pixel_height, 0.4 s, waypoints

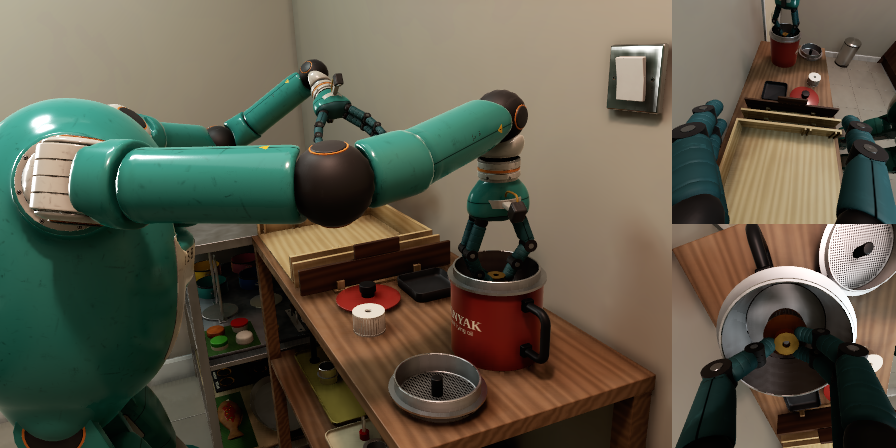R 219 350 786, 0 100 0, -99 0 -14, 18, tips 0 -17 145, 12 19 146, -12 17 146. L 16 206 1242, 32 56 -76, -92 -2 -40, 126, tips 0 75 145, 12 -74 147, -12 -74 147. Camera 479, -2 31 95, 100 7 0

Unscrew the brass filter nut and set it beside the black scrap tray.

R497271130500502500501t500498500i500502500m500502500 L349137272500500500500
